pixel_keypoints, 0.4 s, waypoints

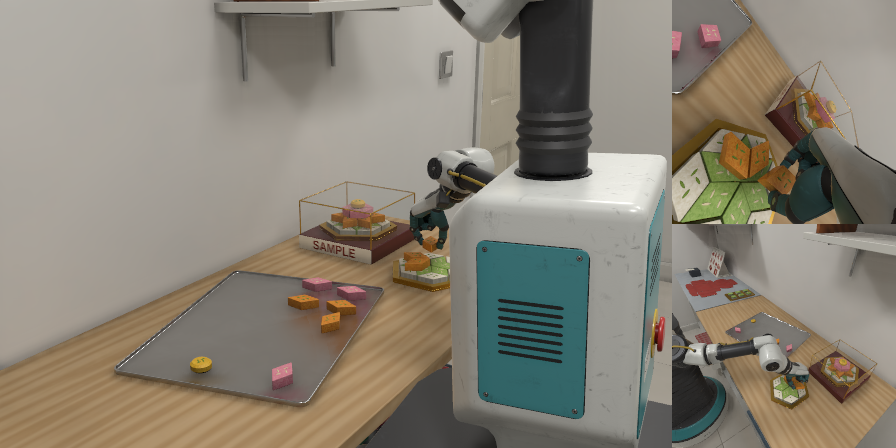R 211 40 1601, 15 85 50, -83 -17 54, 16, tips 15 26 125, 15 69 125, 7 45 67, -10 42 59, -22 41 54. Base. Camera 610, -2 -95 -32

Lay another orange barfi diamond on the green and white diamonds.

R588455499597526501589524496t500507498i501492499m500500500r500500500l500500500 B500500500
